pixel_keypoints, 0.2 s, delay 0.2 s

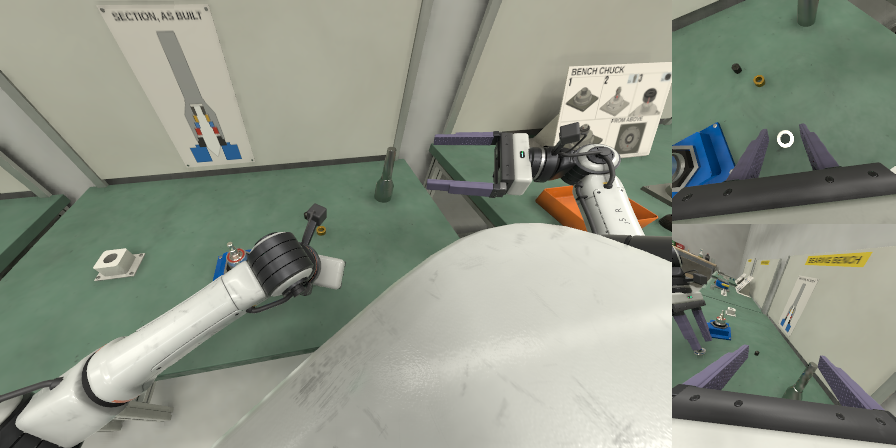R 229 -144 511, -92 -14 37, 30 -85 43, 128. L -34 105 521, 13 22 97, 97 17 -17, 57. Base. Camera 1301, 0 -68 -73

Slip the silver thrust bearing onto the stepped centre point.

R660408500 L473574547501580537470570537 B500500500
